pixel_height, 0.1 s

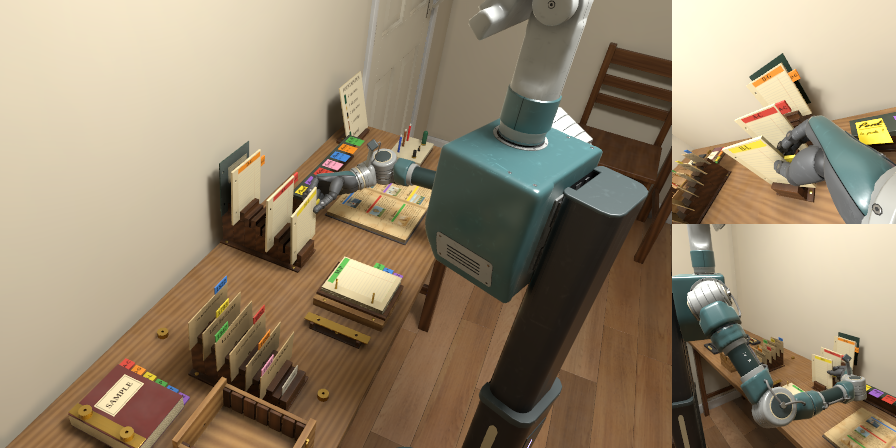R 21 825 1156, -39 34 -85, -91 1 42, 0, tips 15 39 124, 24 54 126, 7 54 125, -10 41 61, -21 40 56. Base. Camera 955, 6 60 80, 100 -9 0

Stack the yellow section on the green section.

R314199153497500494499t501514495i499492497m499495497r500501497l500500498
